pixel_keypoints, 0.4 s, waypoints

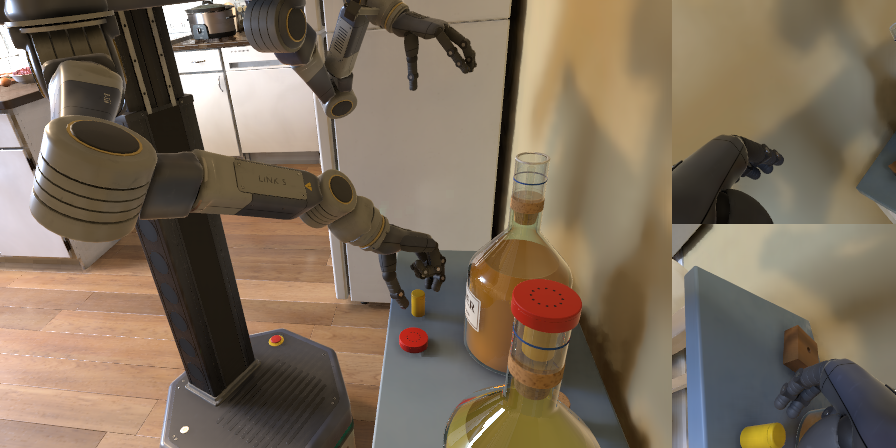R 135 111 746, 32 92 23, 81 -39 44, 48, tips 15 15 124, 24 78 125, 6 78 125, -10 40 66, -21 38 59. L 202 -291 892, 35 90 27, -73 9 67, 96, tips 15 12 123, 21 -106 124, 4 -106 125, -13 -107 122, -28 -104 102. Base. Camera 1233, -9 -87 -48

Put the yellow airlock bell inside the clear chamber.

R560501501566614503594588499t500505500i500496500m500496500r500500500l500500500 L582186500 B500500500
